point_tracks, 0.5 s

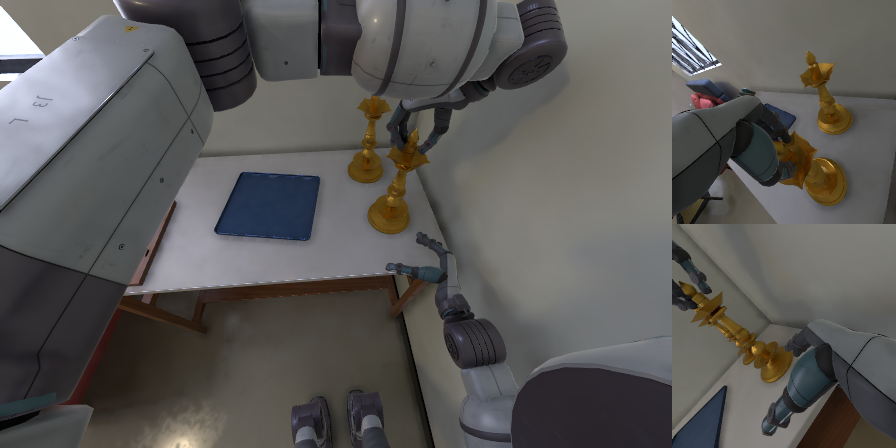R 201 79 625, -66 -35 67, 73 -52 45, 119, tips 21 -14 152, 30 130 154, 6 130 155. L 192 -199 557, 1 57 82, 83 45 -32, 32, tips 22 -31 153, 34 -84 154, 9 -84 154. Camera 649, 0 -57 -82
0: (450.1, 272.5, 0.546)
1: (391.7, 266.4, 0.594)
2: (420.7, 237.6, 0.657)
3: (0.021, -0.014, 0.152)
4: (0.030, 0.130, 0.154)
5: (0.006, 0.130, 0.155)
10: (428.3, 91.9, 0.458)
11: (422.2, 146.4, 0.548)
12: (402.3, 139.2, 0.565)
13: (0.022, -0.031, 0.153)
14: (0.034, -0.084, 0.154)
15: (0.009, -0.084, 0.154)

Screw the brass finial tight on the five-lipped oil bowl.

0: (449.8, 272.3, 0.545)
1: (391.5, 266.3, 0.594)
2: (420.5, 237.5, 0.657)
10: (428.3, 91.3, 0.458)
11: (421.7, 145.3, 0.550)
12: (401.1, 139.2, 0.563)
13: (0.022, -0.032, 0.153)
